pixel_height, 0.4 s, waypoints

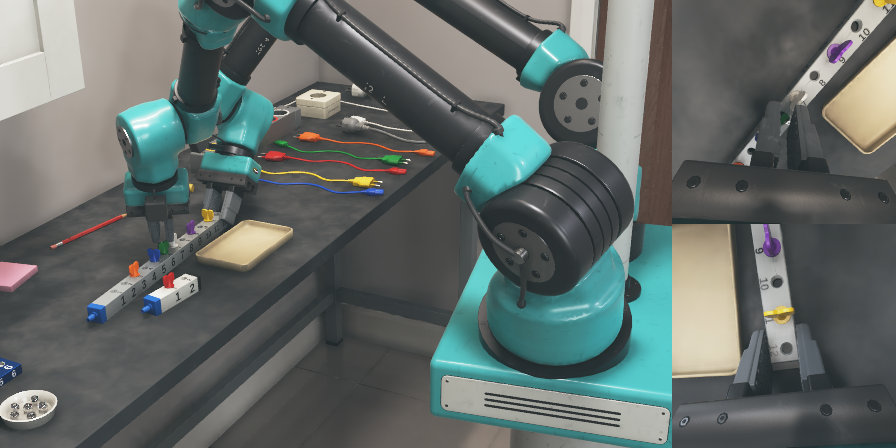R -222 690 1635, -25 78 -58, -92 0 40, 25. L -292 650 1485, -3 95 30, 100 0 9, 11. Camera 714, -1 40 92, 100 3 0

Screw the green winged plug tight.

R218214023500500500475 L160228065500449500500
